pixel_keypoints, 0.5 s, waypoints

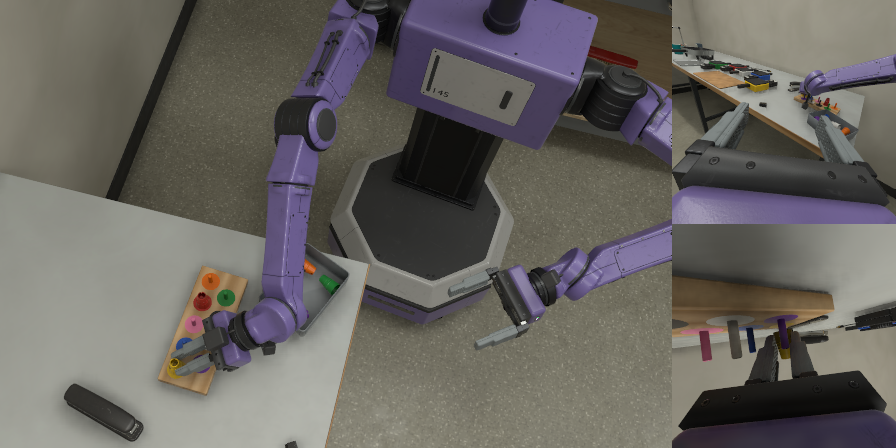R -275 249 1500, -86 44 27, 33 87 -37, 21. L 229 160 1443, -93 34 -16, -38 -83 41, 94. Camera 1530, 7 -42 -90

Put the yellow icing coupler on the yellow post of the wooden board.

R402668506345694505350720507 L692599500
